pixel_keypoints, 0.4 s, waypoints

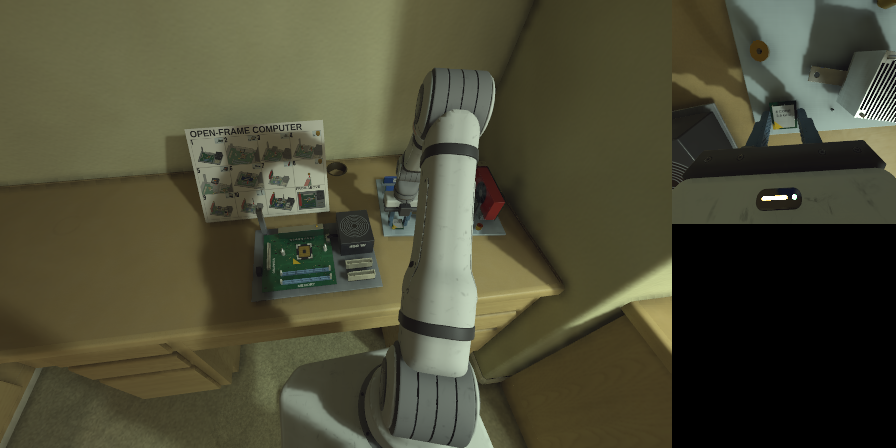R 203 -7 980, 0 64 77, 100 0 1, 37. Camera 778, 0 -64 -77

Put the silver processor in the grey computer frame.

R567452490558492491564492491
